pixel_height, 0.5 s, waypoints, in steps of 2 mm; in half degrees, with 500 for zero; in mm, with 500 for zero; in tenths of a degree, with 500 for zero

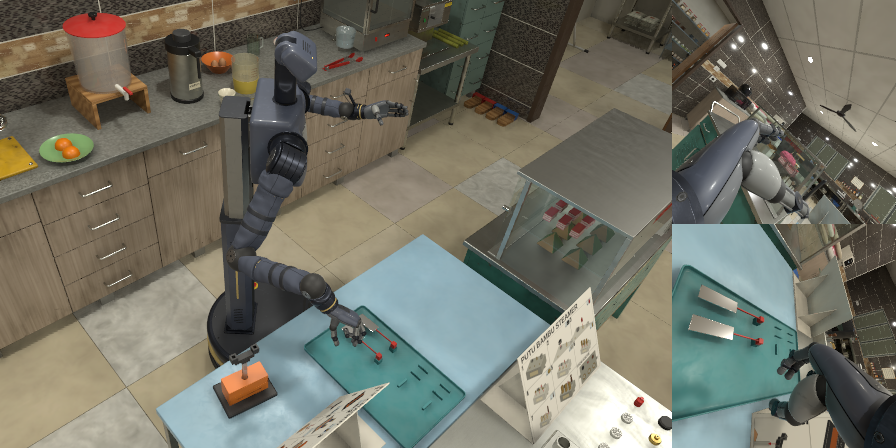R 153 1377 1016, 5 92 -39, 99 1 16, 37, tips 15 21 124, 24 72 126, 6 73 125, -10 40 66, -21 39 59. L 327 1138 1929, 51 -8 -86, -80 33 -50, 96, tips 15 12 123, 21 -106 124, 4 -106 125, -13 -107 122, -28 -104 102. Base. Camera 2308, 6 67 74, 100 -9 0

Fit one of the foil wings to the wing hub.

R378346427507433502501t499500500m500500500r500500500l500500500 L392115585 B500500500
